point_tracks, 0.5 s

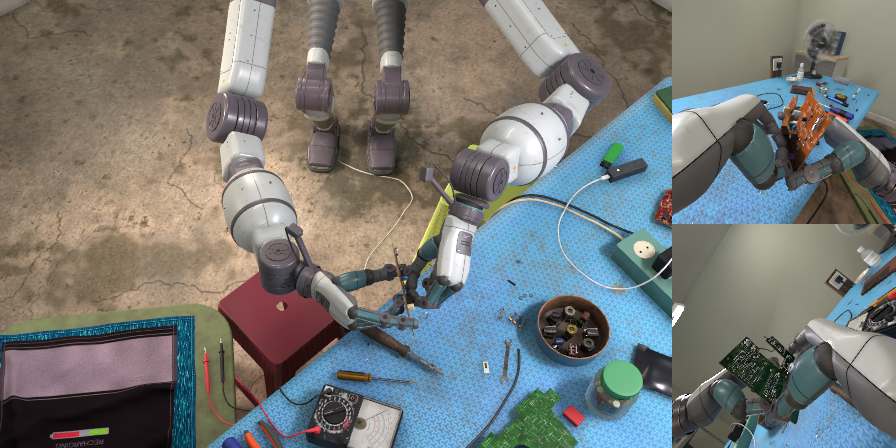R 121 131 1446, 100 -9 3, 8 72 -68, 71, tips 19 -6 154, 22 120 155, 7 51 138. L 136 130 1465, -58 61 54, -21 -75 62, 0, tips 24 -46 133, 28 -65 136, 9 -55 85. Camera 1397, 0 -56 -83
0: (335.9, 301.9, 1.443)
1: (398.5, 276.2, 1.478)
2: (405.7, 315.8, 1.415)
3: (0.019, -0.006, 0.154)
4: (0.022, 0.120, 0.155)
5: (0.007, 0.051, 0.138)
10: (452.3, 255.4, 1.399)
11: (407.9, 289.6, 1.471)
12: (410.8, 298.4, 1.459)
13: (0.024, -0.046, 0.133)
14: (0.028, -0.065, 0.136)
15: (0.009, -0.055, 0.085)

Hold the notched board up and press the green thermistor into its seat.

0: (336.0, 301.7, 1.443)
1: (399.2, 279.1, 1.473)
2: (405.2, 312.4, 1.420)
3: (0.022, 0.025, 0.157)
4: (0.023, 0.086, 0.157)
5: (0.007, 0.052, 0.138)
10: (451.8, 255.4, 1.399)
11: (407.4, 289.7, 1.471)
12: (410.3, 298.5, 1.458)
13: (0.025, -0.048, 0.133)
14: (0.028, -0.064, 0.135)
